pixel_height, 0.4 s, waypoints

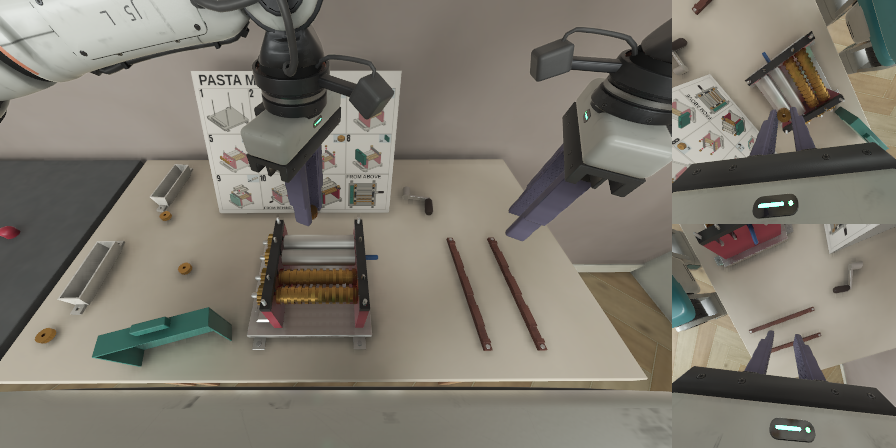R 269 276 216, 1 100 0, 47 0 88, 37. L -43 287 244, -1 100 -1, -42 -1 -91, 24. Base. Head 0 53. Camera 494, 0 80 60, 100 0 0

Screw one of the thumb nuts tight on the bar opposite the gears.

R519219218500500500500 L354203184501482499476 B500500500 E500500
